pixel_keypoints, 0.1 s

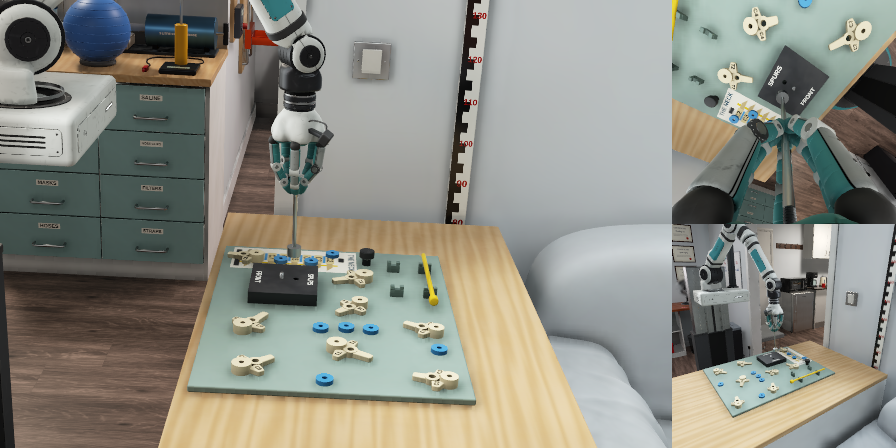R -75 -73 1839, -5 94 35, -93 -18 33, 3, tips 0 -8 148, 9 -3 147, 6 8 148, -5 8 148, -9 -3 147. Base. Camera 802, 6 -94 -35

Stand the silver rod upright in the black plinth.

R454354494456447496447446492t500512493i484506489m490484488r513485488l514504491
